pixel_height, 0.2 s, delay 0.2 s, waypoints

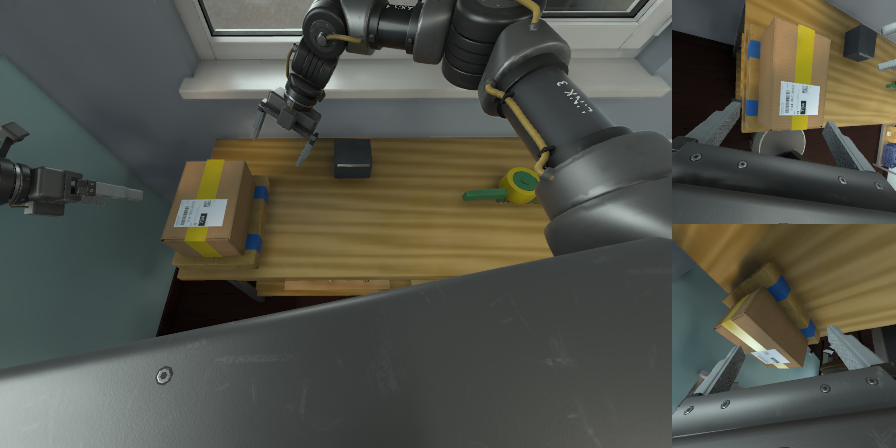R -139 461 446, -48 85 -23, 85 38 -37, 110. L -433 422 275, 40 84 35, 92 -38 -14, 110. Base. Camera 693, 0 89 46, 100 0 0

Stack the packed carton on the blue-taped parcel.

R278148230500499500500 L116198269500500500500 B500500500
